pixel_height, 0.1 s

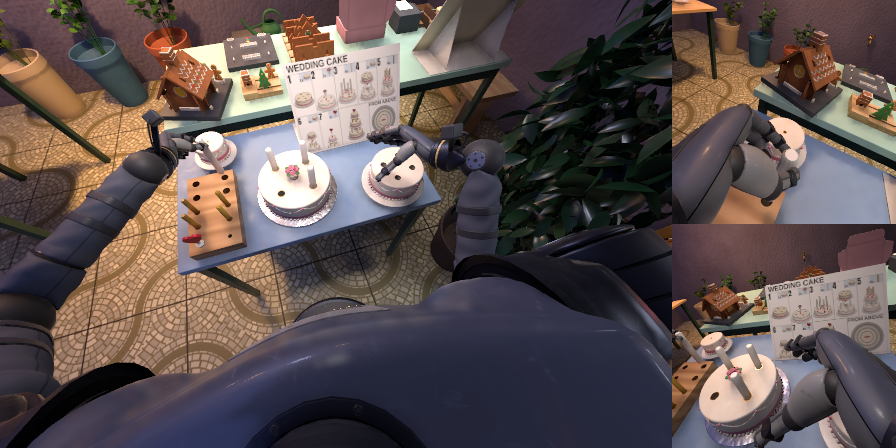R 98 423 389, -79 62 -1, -11 -12 99, 96, tips 15 -12 123, 21 106 124, 4 106 125, -13 107 122, -28 104 102. L -399 487 496, 41 64 65, 84 0 -54, 9, tips 15 -29 124, 16 -62 125, 7 -44 66, -10 -41 58, -22 -41 53. Base. Head -16 64. Camera 694, 0 90 43, 100 0 0

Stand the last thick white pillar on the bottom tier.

R375155272 L205140231500500500491t501493498i501506498m500499498r500499499l500500500 B500500500
